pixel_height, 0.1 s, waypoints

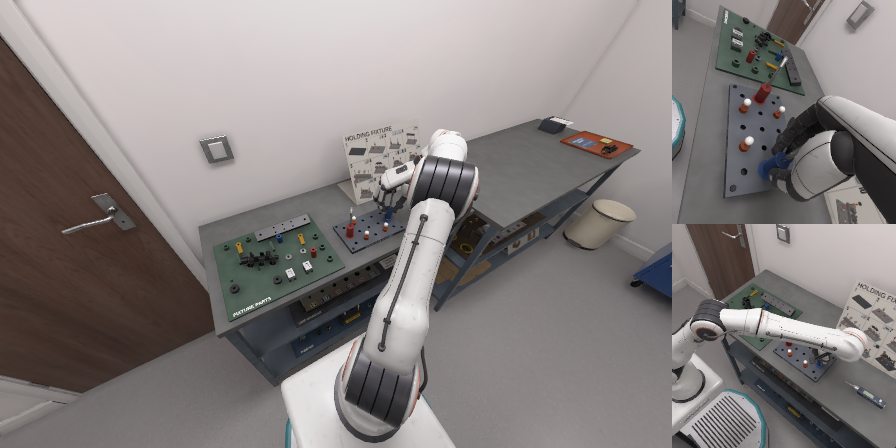R 212 581 675, -2 100 -2, -100 -2 4, 18, tips 21 45 176, 34 84 178, 9 83 177, -14 61 80, -31 59 72. Base. Head -28 45. Camera 658, 0 70 71, 100 0 0

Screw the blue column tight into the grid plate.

R388208073499500500486t502522493i497487495m500490496r500500500l501500500 B500500501 E500500
